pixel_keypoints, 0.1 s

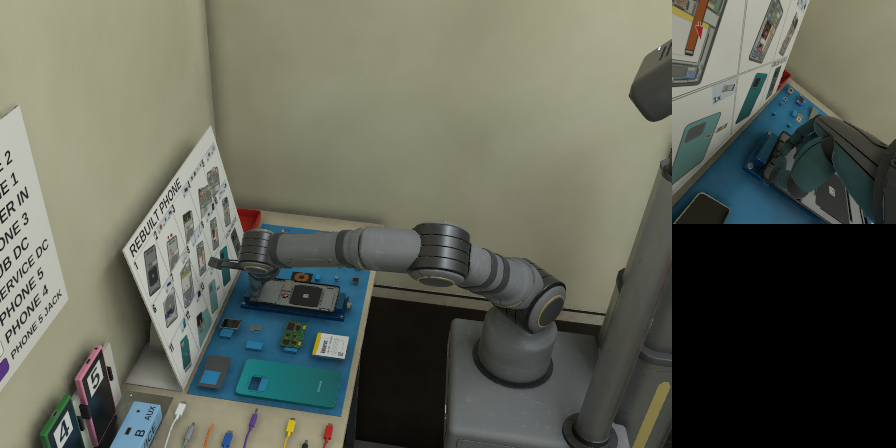R -155 133 1375, -20 79 58, 22 -54 81, 0, tips 15 31 89, 15 47 91, 6 37 55. Base. Camera 928, 3 -82 -57

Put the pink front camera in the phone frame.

R429532500419606500423597500t500502499i500497498m500500501
